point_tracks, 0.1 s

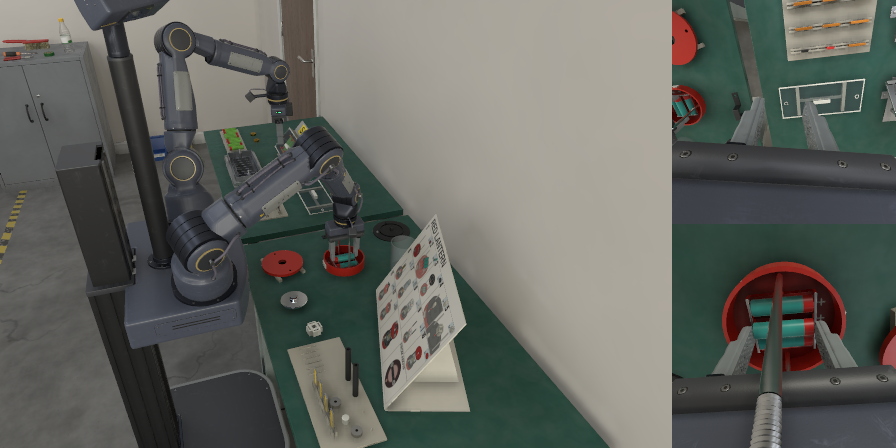R 25 93 1622, -1 82 57, -95 17 -26, 64. L -183 -284 1717, 1 85 53, -12 -53 84, 40. Base. Camera 983, -1 -85 -53
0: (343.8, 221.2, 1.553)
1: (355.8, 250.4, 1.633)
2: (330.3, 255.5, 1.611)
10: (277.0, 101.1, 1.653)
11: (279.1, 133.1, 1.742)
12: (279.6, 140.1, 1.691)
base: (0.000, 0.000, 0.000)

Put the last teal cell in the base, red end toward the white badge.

0: (343.8, 221.8, 1.555)
1: (354.3, 251.3, 1.633)
2: (331.8, 255.7, 1.614)
10: (277.0, 101.1, 1.653)
11: (279.1, 133.0, 1.742)
12: (279.6, 140.1, 1.691)
